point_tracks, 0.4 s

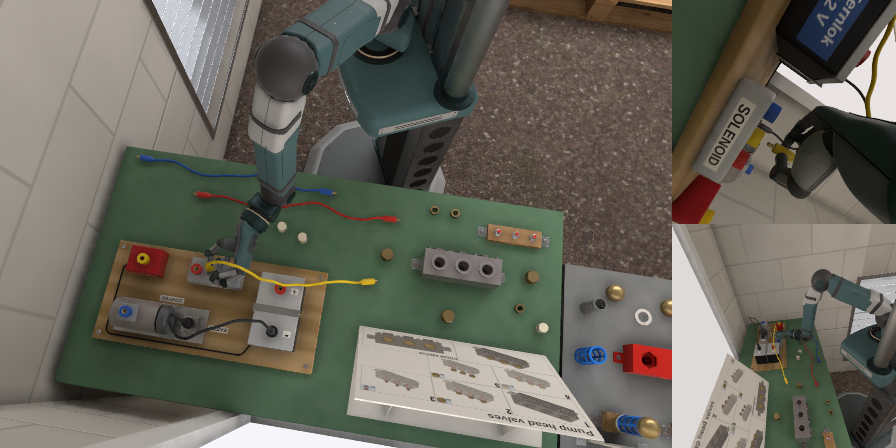R -283 100 1089, -94 35 4, 31 87 -38, 1, tips 18 35 106, 19 57 107, 6 45 62. Base. Camera 1174, 1 -30 -96
0: (255.3, 250.2, 1.084)
1: (202.4, 265.3, 1.093)
2: (204.5, 274.1, 1.085)
3: (0.018, 0.035, 0.106)
4: (0.019, 0.057, 0.107)
5: (0.006, 0.045, 0.062)
base: (0.000, 0.000, 0.000)

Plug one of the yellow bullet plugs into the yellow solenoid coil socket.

0: (254.4, 251.9, 1.088)
1: (201.8, 267.1, 1.097)
2: (203.7, 275.5, 1.090)
3: (0.020, 0.054, 0.093)
4: (0.023, 0.038, 0.094)
